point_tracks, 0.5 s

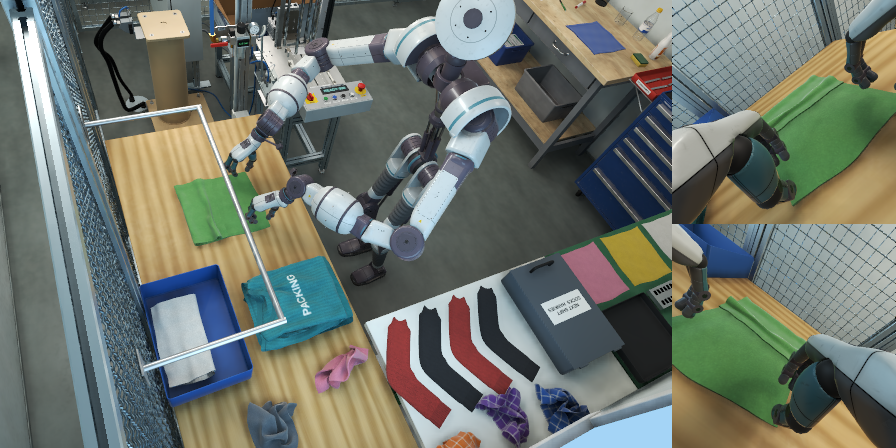R -399 -227 2015, -23 55 80, -84 30 -45, 34, tips 22 30 153, 30 85 155, 6 85 154. L -296 -29 1912, -24 54 81, 94 -8 33, 34, tips 21 -31 153, 30 -85 155, 6 -85 154. Base. Camera 1669, 19 -54 -82
0: (242.3, 149.7, 1.919)
1: (246.1, 167.4, 2.027)
2: (234.0, 170.7, 2.002)
3: (0.022, 0.030, 0.153)
4: (0.030, 0.085, 0.155)
5: (0.006, 0.085, 0.154)
10: (264.2, 198.3, 1.815)
11: (267.4, 215.3, 1.921)
12: (253.9, 216.2, 1.904)
13: (0.021, -0.031, 0.153)
14: (0.030, -0.085, 0.155)
15: (0.006, -0.085, 0.154)
base: (0.000, 0.000, 0.000)

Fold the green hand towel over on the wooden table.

0: (242.3, 151.7, 1.929)
1: (246.1, 169.3, 2.037)
2: (234.2, 172.5, 2.013)
3: (0.021, 0.030, 0.153)
4: (0.030, 0.086, 0.154)
10: (264.0, 199.9, 1.826)
11: (267.2, 216.7, 1.932)
12: (253.8, 217.7, 1.914)
13: (0.022, -0.030, 0.153)
15: (0.006, -0.086, 0.154)
